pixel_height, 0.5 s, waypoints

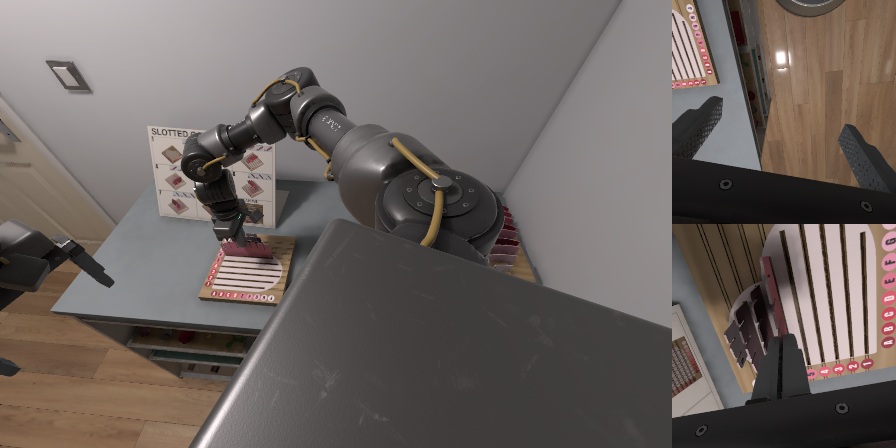R -267 635 484, 4 100 -1, -9 0 -100, 1. L -344 338 140, 0 100 0, -41 0 -91, 110. Base. Head -66 49. Camera 732, 0 75 66, 100 0 0

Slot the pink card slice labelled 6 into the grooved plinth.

R241243088500500501499 L057317394 B500500500
